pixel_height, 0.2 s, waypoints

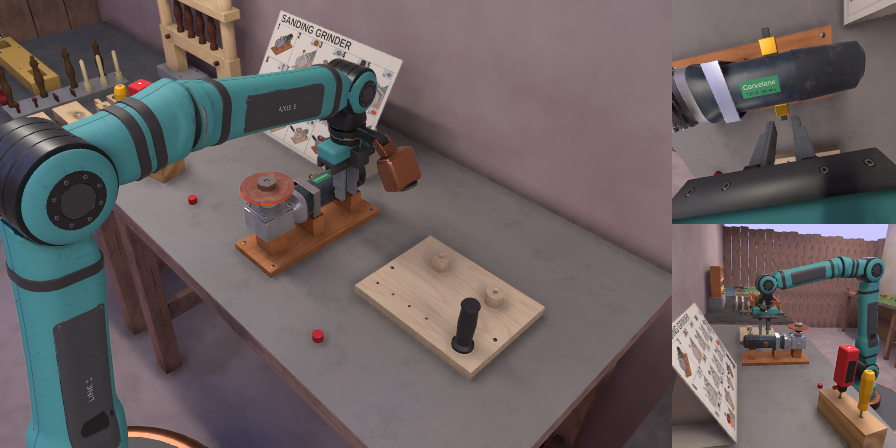R 23 697 969, 0 100 0, 72 0 70, 22. Base. Camera 810, 0 63 78, 100 0 0

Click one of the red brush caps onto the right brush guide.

R341193131499500500500 B500500500
